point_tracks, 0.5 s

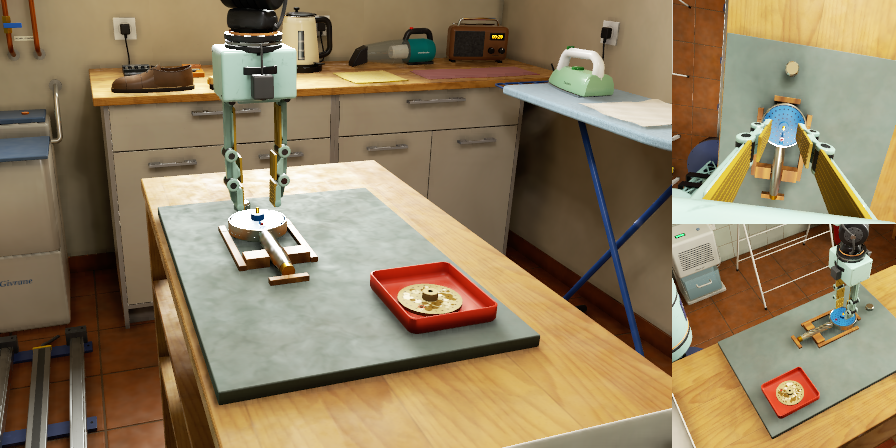R -133 -53 1188, -2 93 37, 94 -11 32, 50. Camera 483, 2 -93 -37
0: (254.4, 121.3, 1.143)
1: (235.6, 193.3, 1.177)
2: (276.1, 189.3, 1.199)

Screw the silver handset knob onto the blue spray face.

0: (243.4, 104.3, 1.209)
1: (233.1, 176.3, 1.225)
2: (256.9, 166.5, 1.281)
